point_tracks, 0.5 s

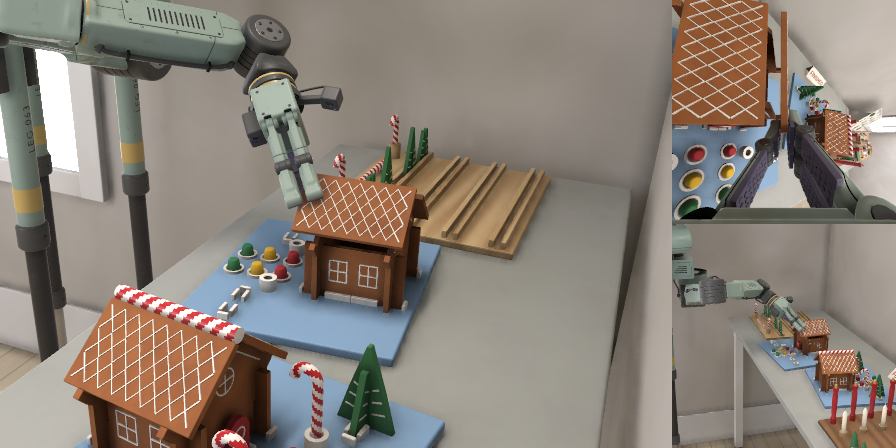R -40 -36 918, 26 83 -49, -16 -46 -87, 7. Base. Camera 474, 3 -91 -40
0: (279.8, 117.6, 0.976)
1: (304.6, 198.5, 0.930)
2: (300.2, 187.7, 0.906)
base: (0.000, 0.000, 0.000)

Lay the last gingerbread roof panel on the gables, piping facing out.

0: (282.3, 125.4, 0.980)
1: (307.5, 206.0, 0.933)
2: (303.1, 195.2, 0.909)
